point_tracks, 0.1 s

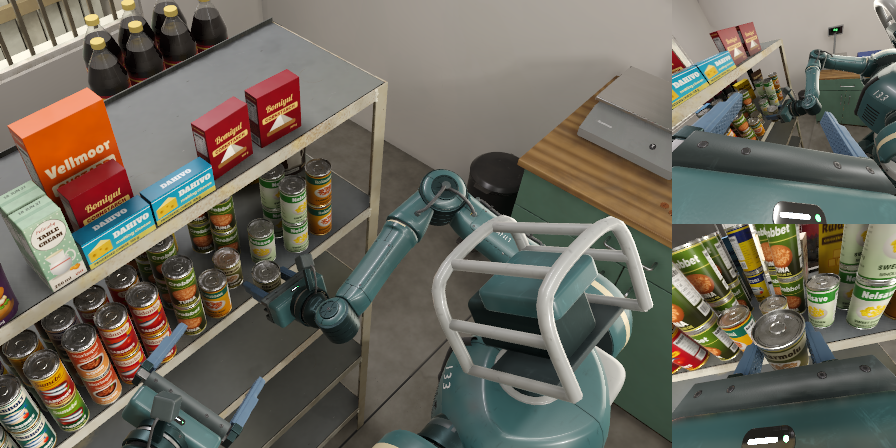R -139 104 1234, -68 -28 68, 70 -51 49, 52. L -151 174 828, 35 -56 75, 81 58 5, 110. Camera 2143, 0 -68 -73
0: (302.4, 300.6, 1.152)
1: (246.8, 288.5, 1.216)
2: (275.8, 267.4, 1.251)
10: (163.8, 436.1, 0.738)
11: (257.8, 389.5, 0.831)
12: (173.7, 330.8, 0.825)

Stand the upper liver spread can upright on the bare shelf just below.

0: (302.7, 307.3, 1.166)
1: (250.3, 293.2, 1.234)
2: (274.1, 275.7, 1.263)
10: (167.2, 444.1, 0.753)
11: (259.1, 397.6, 0.847)
12: (176.7, 339.9, 0.840)
